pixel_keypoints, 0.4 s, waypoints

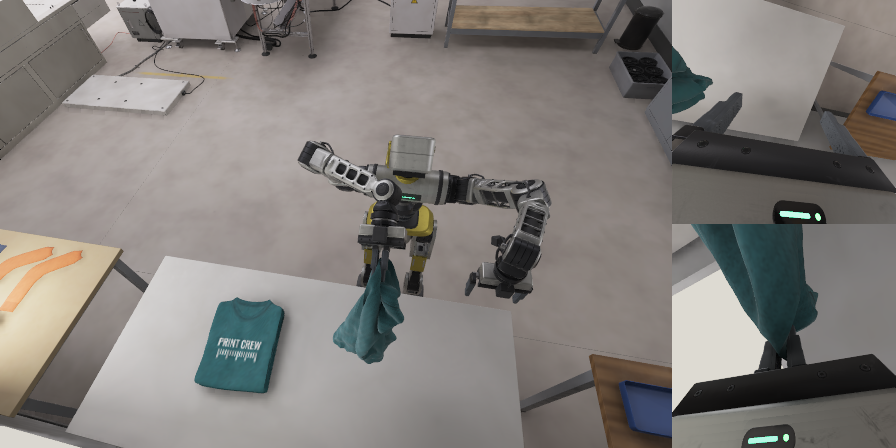R 101 125 815, -13 97 -19, 94 7 -33, 8. L 412 187 900, 6 59 81, 98 13 -17, 110. Base. Camera 1391, -6 -59 -81

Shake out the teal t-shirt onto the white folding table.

R548478446540551413550551417 L669572500 B500500500
